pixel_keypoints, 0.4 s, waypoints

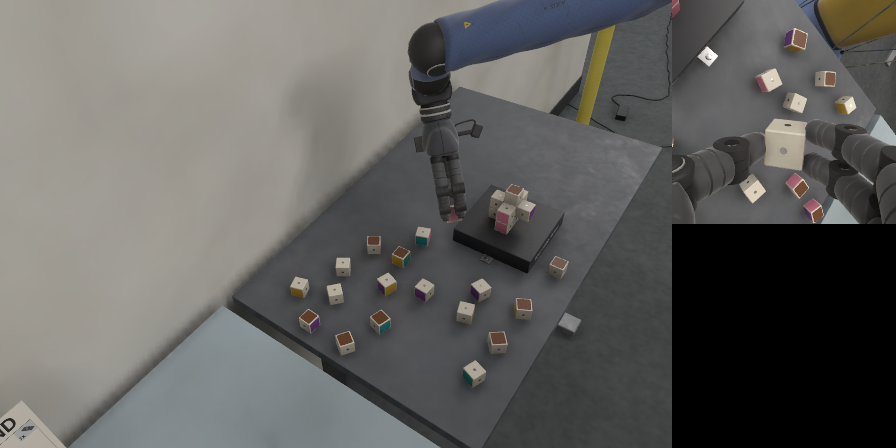R 232 -36 1174, 20 95 25, -7 27 -96, 28, tips 0 -25 176, 15 26 177, -15 26 178. Base. Camera 1013, -8 -71 -70

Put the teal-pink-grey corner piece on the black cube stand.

R616405528623471546621484565t500506498i500495499m500494498 B500500500
